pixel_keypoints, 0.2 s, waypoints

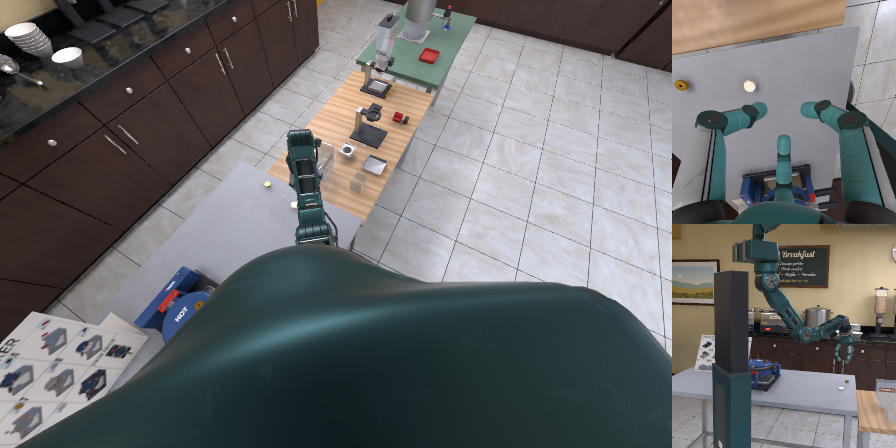R -111 -152 824, 4 51 86, 38 79 -48, 46, tips 0 -31 153, 27 16 153, -27 16 153. Base. Camera 901, 0 -43 -90

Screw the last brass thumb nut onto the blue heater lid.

R463399506466429502471445508t500500500i499499499m500499499 B600509609
